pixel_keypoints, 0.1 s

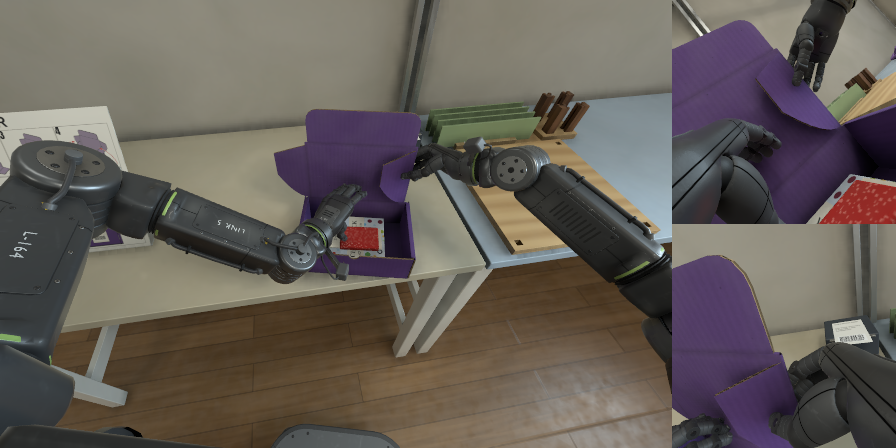R 138 -104 593, -82 37 44, 1 -76 65, 6, tips 11 33 103, 21 52 105, 4 52 105, -11 52 103, -23 48 91. L 37 -16 629, 38 7 92, -36 93 8, 81, tips 11 11 102, 17 -93 102, 3 -94 103, -10 -95 100, -24 -93 83. Base. Head 5 50. Camera 1379, 0 -64 -77

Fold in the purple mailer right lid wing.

R626378514571433495567418507t502491501i500507500m500508500r500508500l500509500 L495483517508521515525457512t503511494i500500500r499496498l500500500 B500500500
